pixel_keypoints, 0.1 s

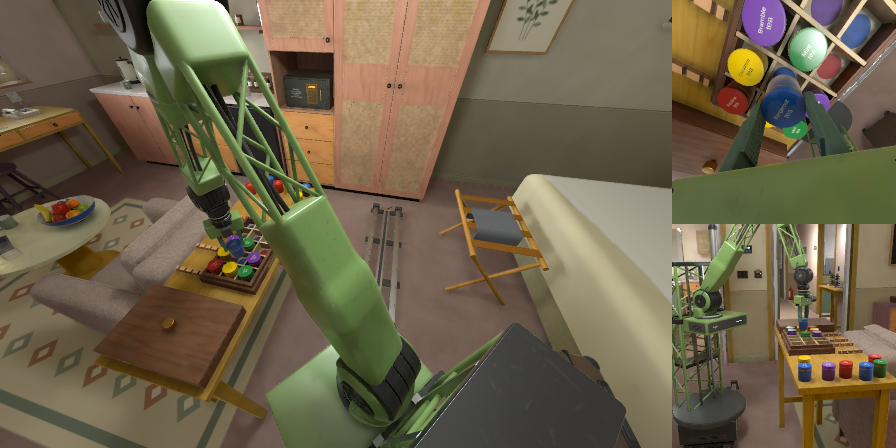R -375 82 830, 0 72 70, 86 -36 37, 49. Base. Camera 754, 0 -72 -70

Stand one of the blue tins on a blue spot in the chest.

R388501513392540514408530509 B500500500
